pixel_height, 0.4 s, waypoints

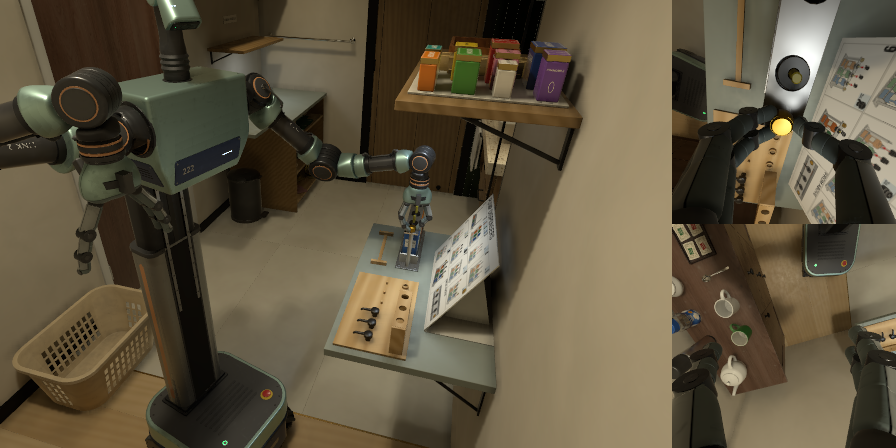R -332 392 595, 0 100 0, 50 0 87, 126, tips 0 -75 146, 12 74 147, -12 74 147. L 273 717 1220, 0 100 0, 100 0 -9, 14, tips 0 16 145, 12 -15 146, -12 -15 146. Base. Camera 882, 1 51 86, 100 -3 0

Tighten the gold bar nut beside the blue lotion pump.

R126241490 L412226163500500500507t500504500i500496500m500496500 B500500500
